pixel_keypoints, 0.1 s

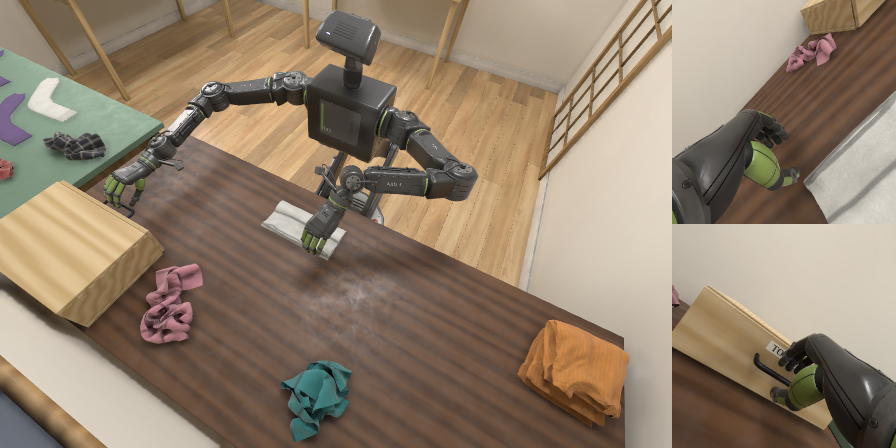R -691 -69 979, -37 90 23, -31 11 -94, 34, tips 14 23 125, 21 72 125, 4 72 126, -13 72 121, -28 74 109. L -60 48 897, -11 61 78, 68 -53 51, 46, tips 15 -16 124, 21 -77 125, 4 -77 125, -13 -77 121, -27 -80 109. Base. Camera 886, 5 -56 -83

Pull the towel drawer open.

R298418501299469506280470496t500500500i500500500m500500500r500500500l500500500 L482484500488512503470532497t500500500i500500500m500500500r500500500l500500499 B500500500
